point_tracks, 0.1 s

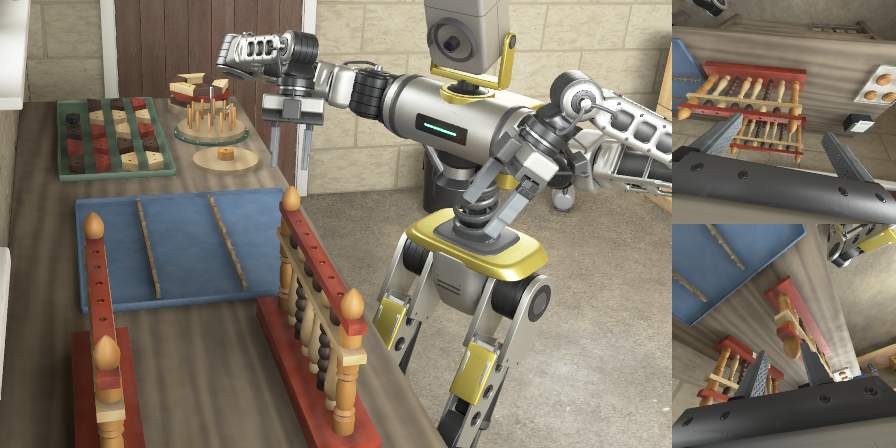R -86 -113 1632, -9 99 6, 100 9 -3, 44. L 215 -20 1297, -58 76 29, 11 43 -90, 110. Base. Camera 918, 6 -90 -43
0: (293.8, 96.2, 1.625)
1: (270.9, 160.1, 1.633)
2: (305.6, 163.1, 1.631)
10: (534.6, 144.7, 1.262)
11: (493.9, 228.7, 1.239)
12: (470.8, 191.6, 1.356)
base: (0.000, 0.000, 0.000)

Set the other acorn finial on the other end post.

0: (287.6, 81.5, 1.667)
1: (265.4, 143.8, 1.675)
2: (299.3, 146.7, 1.673)
10: (534.4, 144.4, 1.263)
11: (493.7, 228.3, 1.240)
12: (470.6, 191.4, 1.356)
